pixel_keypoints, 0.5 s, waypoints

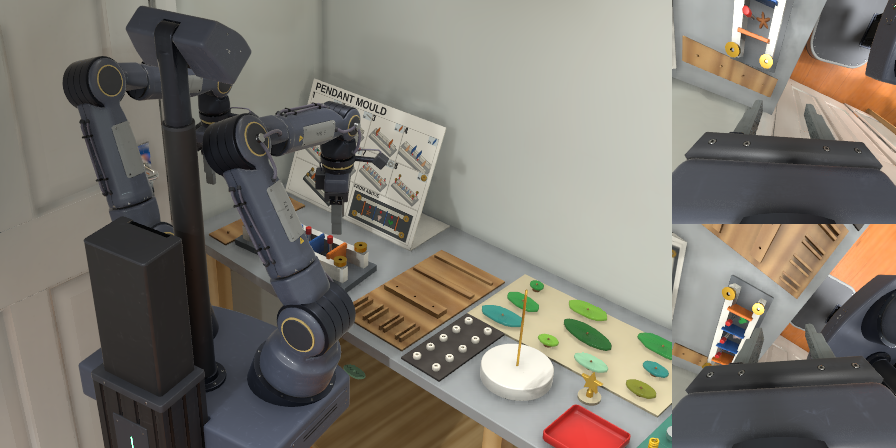R 4 -9 2002, 0 86 52, -7 51 -85, 60. L -262 -118 2182, 0 85 52, -43 47 -77, 60. Camera 1236, 0 -85 -52

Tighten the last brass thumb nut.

done
